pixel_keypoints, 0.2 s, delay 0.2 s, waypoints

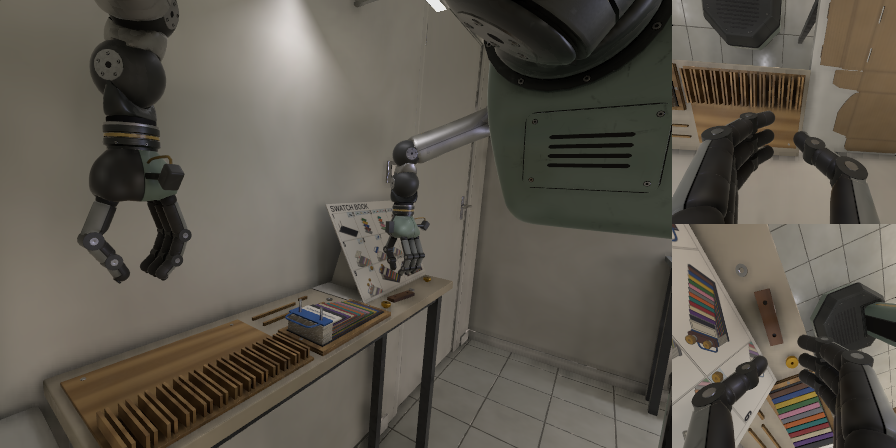R 181 121 938, -3 99 11, 55 10 -83, 35, tips 0 -28 144, 23 24 146, 0 24 146, -23 24 146. L -253 54 428, -4 99 14, -63 8 -77, 21, tips 0 20 144, 23 -19 147, 0 -19 147, -23 -18 146. Base. Camera 1166, 5 -99 -14

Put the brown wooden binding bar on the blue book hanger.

R568517539559576533572581546t500501500i500501501m500501501r500502500 L299420501287566505318558497t500500500i500500500m500500500r500500500 B500500500
